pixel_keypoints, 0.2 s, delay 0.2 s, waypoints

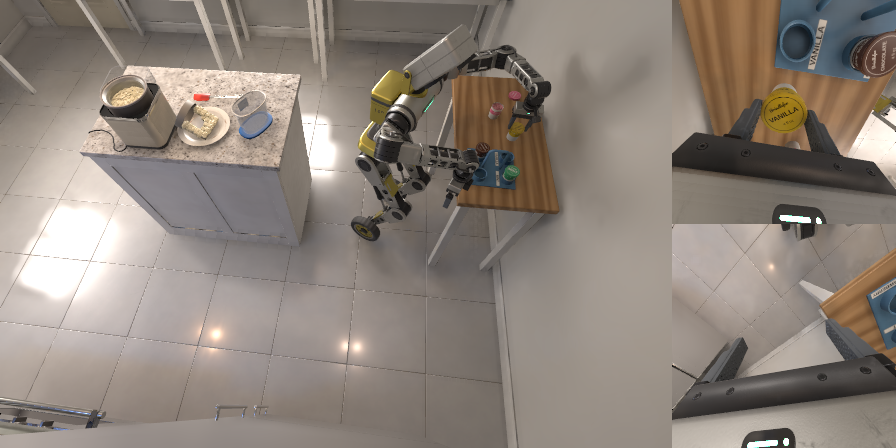R 457 -117 1385, 4 46 89, 56 -75 37, 110. L 813 -433 1579, 4 46 89, -97 -20 14, 60. Base. Camera 2204, -4 -46 -89

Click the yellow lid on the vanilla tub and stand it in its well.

R623428501 L692342469673370470688373471 B500500500
